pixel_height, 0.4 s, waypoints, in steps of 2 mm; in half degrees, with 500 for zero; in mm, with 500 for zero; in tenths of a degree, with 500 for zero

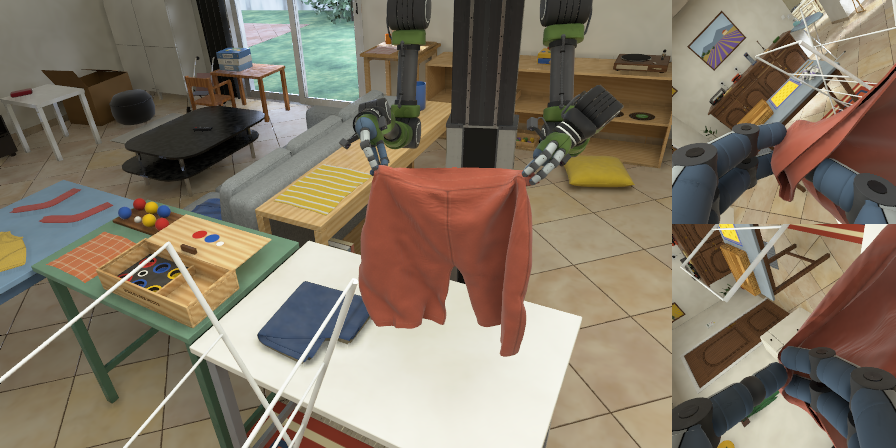R 46 511 1078, 6 47 -88, 42 79 45, 0, tips 0 -6 141, 12 7 144, -12 6 145. L 362 510 965, -67 21 -71, -39 71 58, 0, tips 0 5 142, 12 -7 144, -12 -6 144. Base. Camera 1852, -5 52 85, 100 9 0

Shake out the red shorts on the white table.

R375166671500500500500t500520488i500483492m500483491 L528176671500500500500t500481489i500517491m500516492
